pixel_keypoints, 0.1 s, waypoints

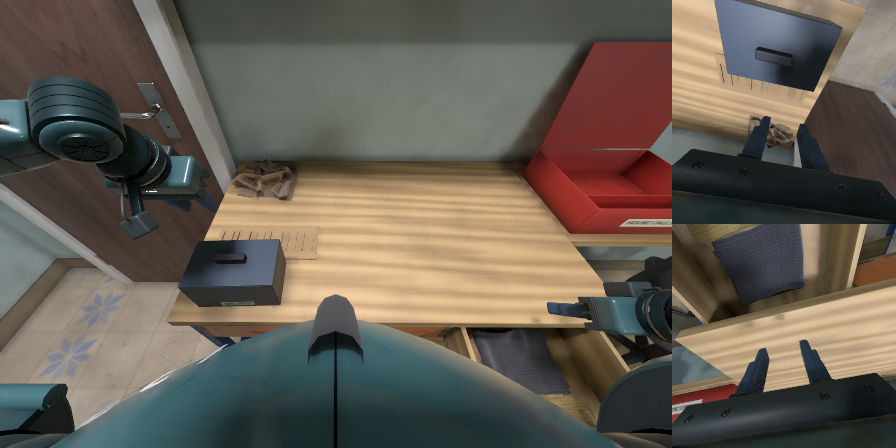R 425 154 431, -2 26 97, -100 -1 -1, 44. L -250 -35 431, 0 31 95, -100 0 0, 38. Base. Head 0 49. Camera 1296, 0 -66 -75

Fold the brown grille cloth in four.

R786574547726580534695579534 L313418500346470499378470500 B500500500 E504497
